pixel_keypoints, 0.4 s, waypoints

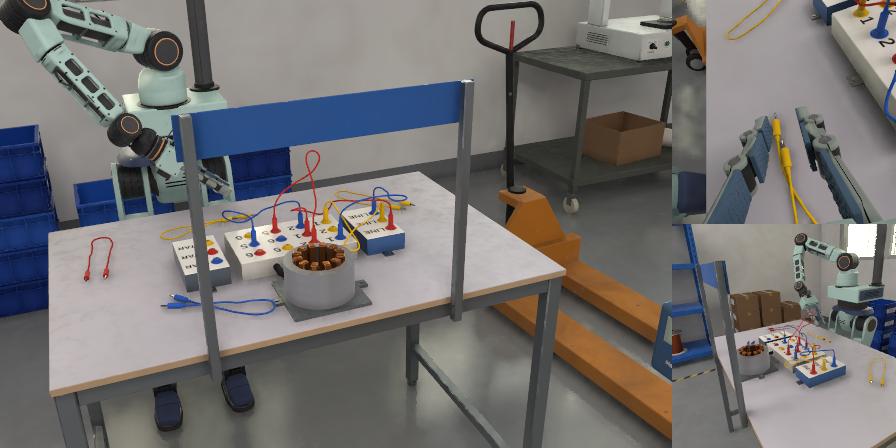R -298 -98 1786, 76 46 46, 29 39 -87, 30. Base. Camera 1546, -3 -91 -41

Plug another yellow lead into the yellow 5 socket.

R355433528395461518395472518 B500500500
